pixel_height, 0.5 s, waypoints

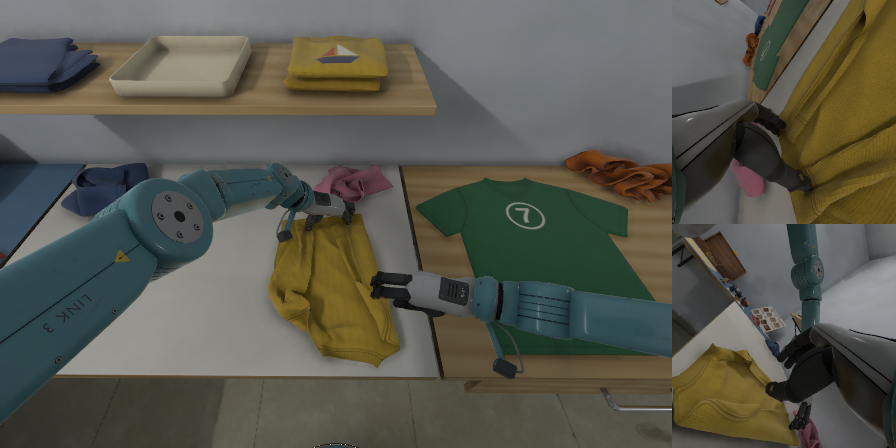R 91 486 248, -54 77 34, -79 -60 11, 36, tips 15 22 125, 21 73 125, 4 72 125. L -20 586 500, -4 96 29, -97 4 -24, 84, tips 15 3 125, 21 -97 126, 4 -96 126. Base. Head 0 50. Camera 604, 0 76 65, 100 0 0

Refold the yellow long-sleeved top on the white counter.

R335297066475436495500t500500500i500500500m500500500 L327223016500500500499t500499500i500500500m500500500 B500500500 E500499
